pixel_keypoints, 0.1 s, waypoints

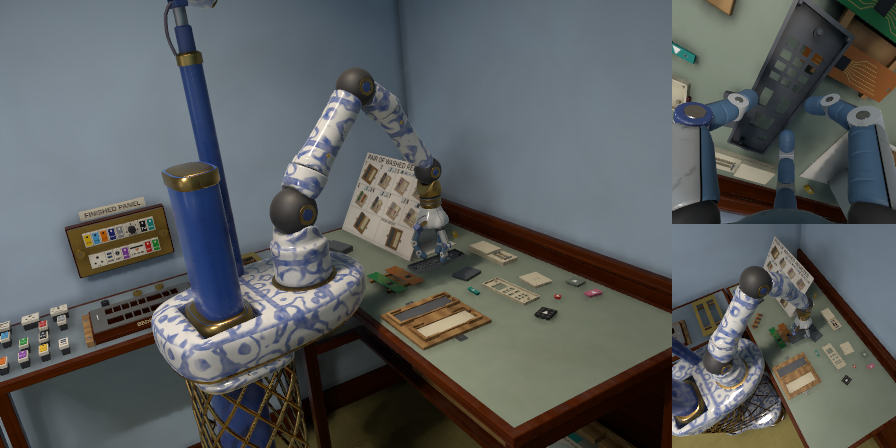R 285 86 1663, 14 93 35, -45 -25 86, 49, tips 0 -38 147, 24 18 145, -24 18 145. Base. Camera 760, -13 -93 -34

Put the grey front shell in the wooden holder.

R588503452597568456585559449t500509498i498494499m502495499 B500500500
